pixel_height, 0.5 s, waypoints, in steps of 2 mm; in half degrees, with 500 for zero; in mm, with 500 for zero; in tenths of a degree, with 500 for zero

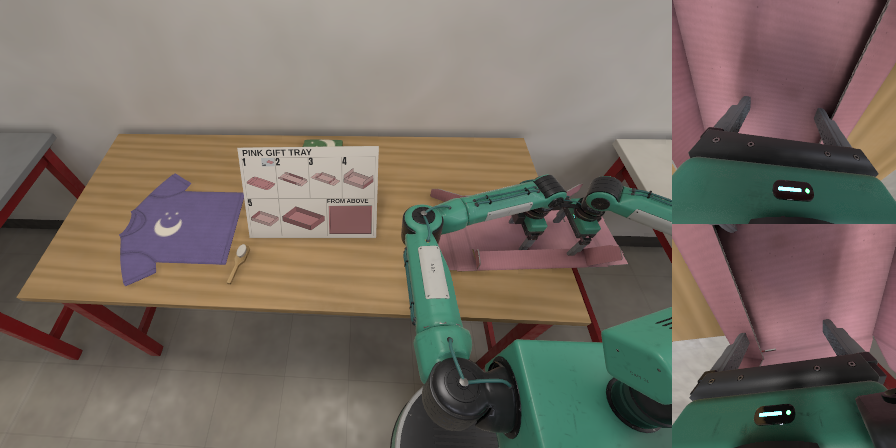R 679 946 609, 0 100 2, -1 -2 100, 110. L 548 963 630, 0 100 0, 1 0 -100, 95. Base. Camera 1777, -3 81 58, 100 4 0

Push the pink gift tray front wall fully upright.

R573238428503501500500 L515236399500500501501 B500500500
